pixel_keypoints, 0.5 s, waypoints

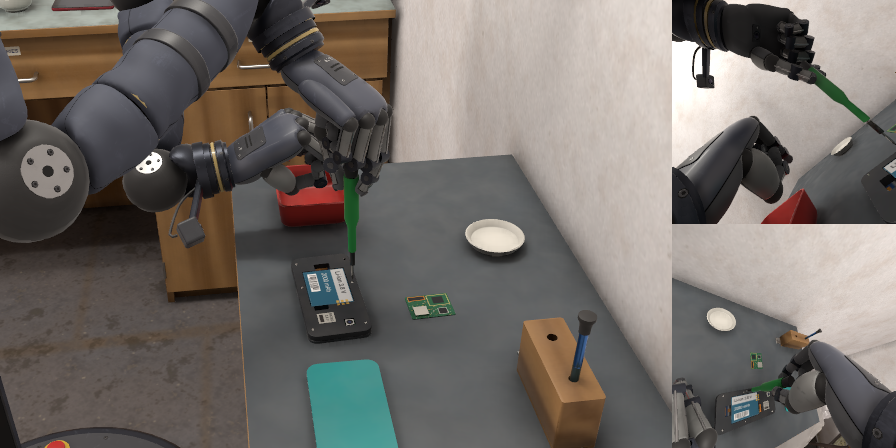R 16 -45 907, -2 90 43, 90 21 -39, 3, tips 16 34 124, 16 59 125, 6 45 63, -10 43 56, -22 42 50. L 11 -63 1042, 84 26 48, -51 71 50, 0, tips 21 -44 80, 18 -48 125, 6 -43 74, -10 -40 67, -22 -39 60. Base. Camera 1489, -1 -83 -56

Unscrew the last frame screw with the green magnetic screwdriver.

R518269502506435501522440503t503519493i503482493m500500500r500499500l500500500 L420373500t500500499i500500500m500500500r500500500l500500500 B500500500
